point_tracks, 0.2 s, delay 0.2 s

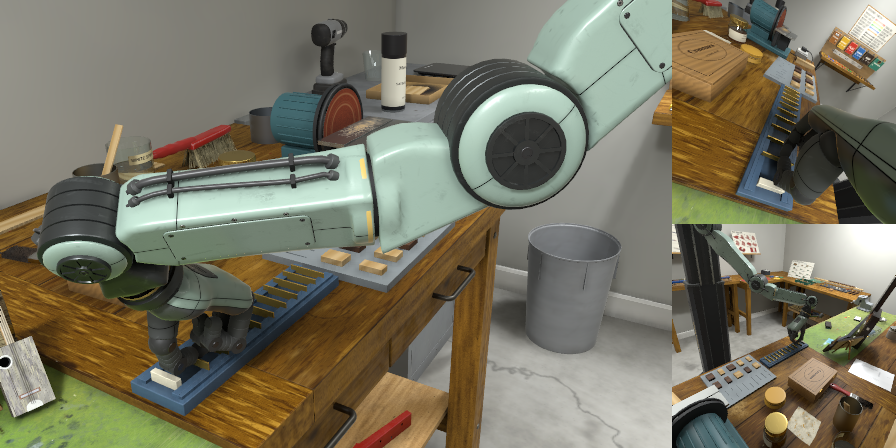R -157 156 728, -9 87 49, 63 -33 70, 0, tips 23 47 129, 26 63 131, 8 54 76, -13 52 67. Base. Camera 463, -2 -91 -41
0: (195.0, 272.7, 0.669)
1: (190.3, 364.7, 0.721)
2: (204.1, 356.2, 0.735)
3: (0.023, 0.047, 0.129)
4: (0.026, 0.063, 0.131)
5: (0.008, 0.054, 0.076)
6: (-0.013, 0.052, 0.067)
base: (0.000, 0.000, 0.000)

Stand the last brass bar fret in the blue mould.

0: (194.7, 273.1, 0.671)
1: (190.0, 364.8, 0.723)
2: (203.8, 356.4, 0.737)
3: (0.024, 0.053, 0.126)
4: (0.026, 0.059, 0.129)
5: (0.008, 0.053, 0.076)
